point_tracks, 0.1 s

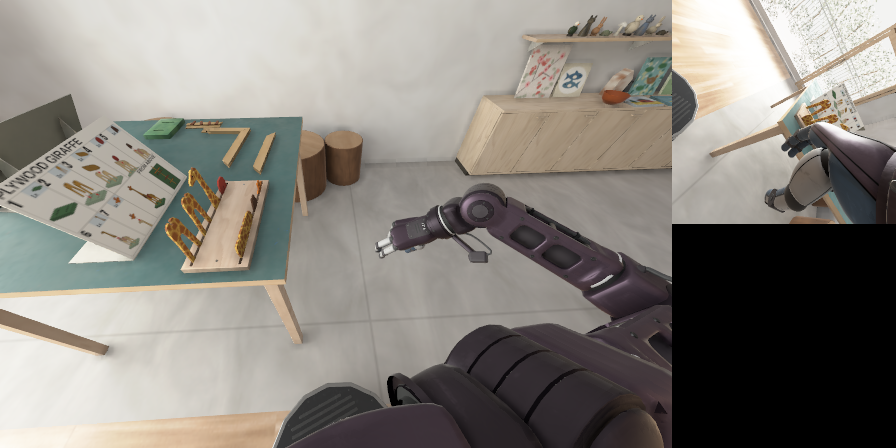R 144 65 521, -3 44 90, -99 9 -8, 52, tips 10 14 105, 18 78 105, 3 79 106, -8 34 56, -18 32 50. Base. Head -24 48. Camera 1383, 0 -67 -74
0: (415.4, 229.6, 0.413)
1: (412.0, 249.3, 0.524)
2: (381.9, 252.3, 0.518)
3: (0.010, 0.014, 0.105)
4: (0.018, 0.078, 0.105)
5: (0.003, 0.079, 0.106)
6: (-0.008, 0.034, 0.056)
7: (-0.018, 0.032, 0.050)
base: (0.000, 0.000, 0.000)
head: (-0.421, 0.840)

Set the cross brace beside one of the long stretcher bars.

0: (415.2, 229.4, 0.413)
1: (411.9, 249.2, 0.524)
2: (381.7, 252.2, 0.518)
6: (-0.009, 0.034, 0.055)
base: (0.011, 0.028, 0.000)
head: (-0.418, 0.839)
